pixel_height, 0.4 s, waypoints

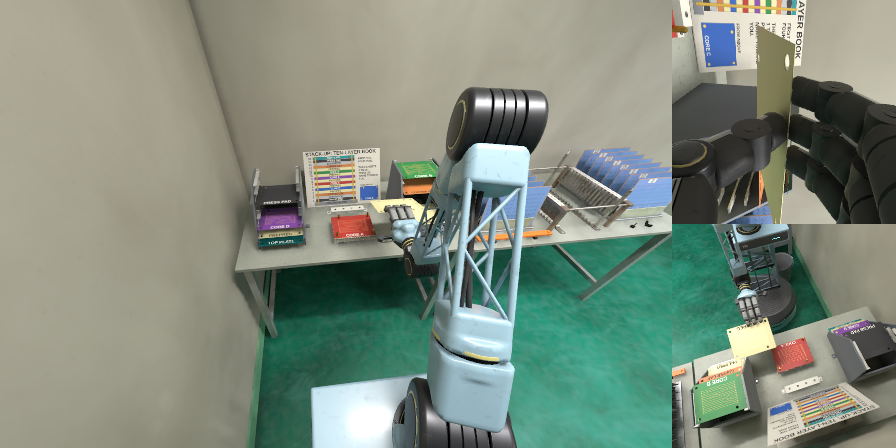R 233 635 747, -12 6 99, -1 -100 6, 0, tips 0 -8 174, 30 10 178, 0 9 178, -30 9 178. Base. Head -6 43. Camera 877, 0 68 73, 100 0 0

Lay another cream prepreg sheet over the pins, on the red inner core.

R360222161512500502500t500523487i500485493m500483492r500483492 B500500500
